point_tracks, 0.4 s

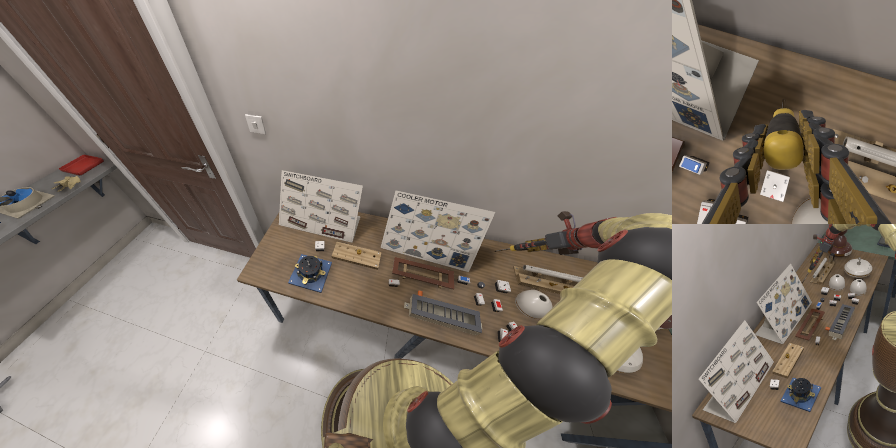R 759 88 890, -5 24 97, 100 -4 6, 31. Base. Camera 959, 0 -64 -77
0: (556.4, 240.4, 0.774)
1: (519.9, 245.5, 0.889)
2: (531.9, 244.9, 0.892)
base: (0.000, 0.000, 0.000)

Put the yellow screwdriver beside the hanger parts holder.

0: (544.4, 229.9, 0.835)
1: (514.9, 233.6, 0.955)
2: (527.0, 235.3, 0.950)
